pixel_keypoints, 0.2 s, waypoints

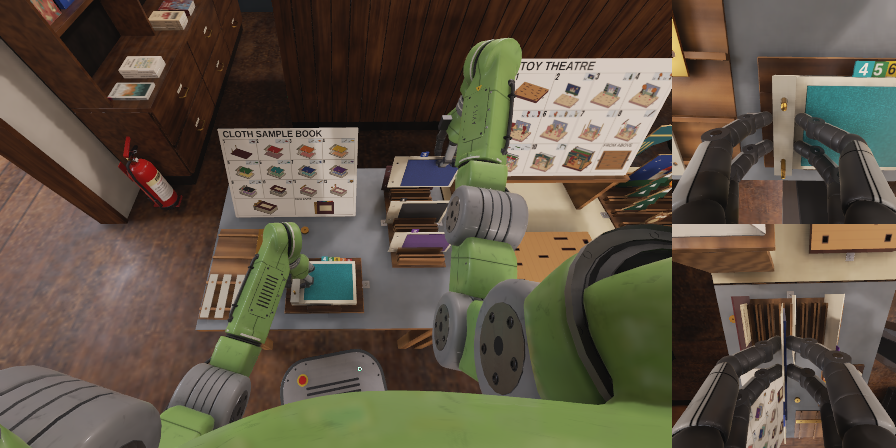R 290 -170 740, 0 50 86, 1 86 -50, 0, tips 19 -7 147, 18 8 147, -18 8 146, -18 -7 146. L -118 163 828, 0 50 87, 100 1 0, 24, tips 18 19 147, 18 -21 147, -18 -20 146, -18 20 146. Base. Head -10 60. Camera 1648, 0 -50 -87

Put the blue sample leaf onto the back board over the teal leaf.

R620349496602400497604409497t500514493i500479490m500481491r500518491 L453555484470579487448579486t500512500i500489500m500489500r500512500 B500500500
